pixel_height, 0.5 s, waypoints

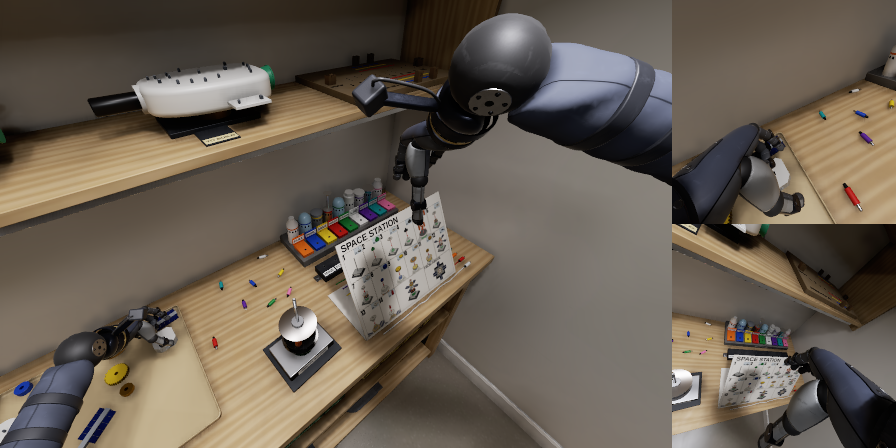R 114 247 362, 0 100 0, -3 0 100, 96, tips 15 -12 123, 21 106 124, 4 106 125, -13 107 122, -28 104 102. L -448 692 377, 36 91 22, 51 0 -86, 45, tips 15 -6 124, 15 -88 125, 6 -44 74, -10 -40 66, -22 -39 60. Base. Head -2 41. Camera 775, 0 65 76, 100 0 0

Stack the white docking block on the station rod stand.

R408192528 L150332068499478502500t500500500i500500500m500500501r500500501l500500500 B500500500
